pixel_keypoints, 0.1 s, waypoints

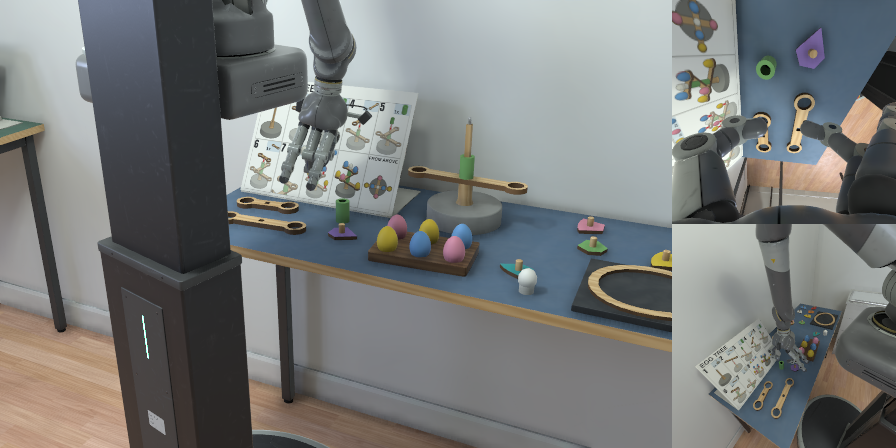R -40 -124 1640, -12 89 43, -33 38 -87, 40, tips 0 -33 157, 30 124 157, 0 31 160, -30 125 157. Base. Camera 668, -1 -92 -39

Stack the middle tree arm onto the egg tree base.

R455366510458434510446449507t500500500i500501499m500500500r500500500 B500500500
